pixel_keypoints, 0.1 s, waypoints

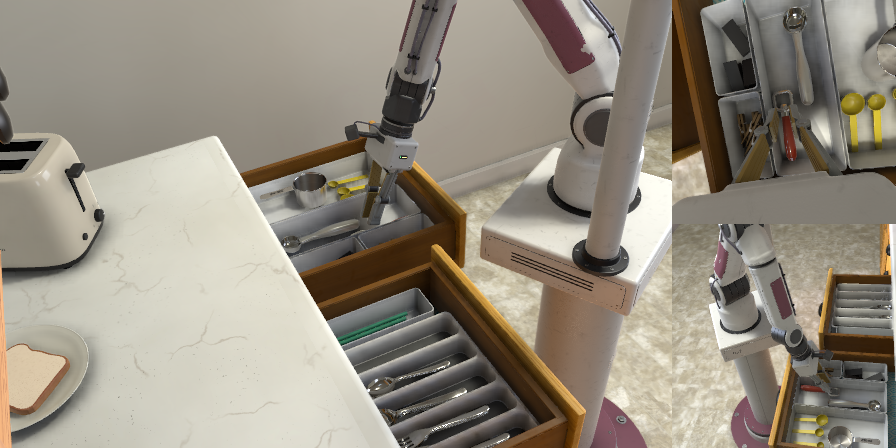R 73 -22 1398, -23 87 45, -41 -50 76, 20. Camera 927, -9 -78 -62

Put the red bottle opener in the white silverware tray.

R550418508540502509531487509
